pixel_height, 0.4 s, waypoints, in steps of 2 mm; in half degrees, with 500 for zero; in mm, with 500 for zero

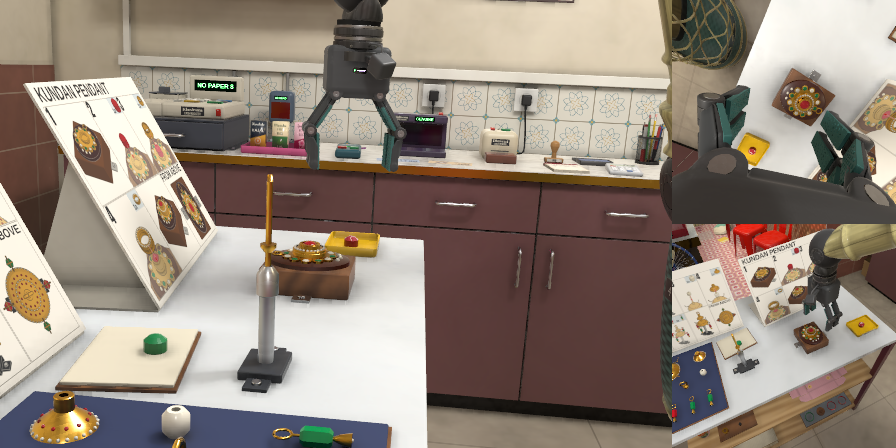R 26 124 961, -1 100 0, -99 -1 -12, 90. Camera 1152, 1 21 98, 100 -4 0

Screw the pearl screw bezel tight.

done
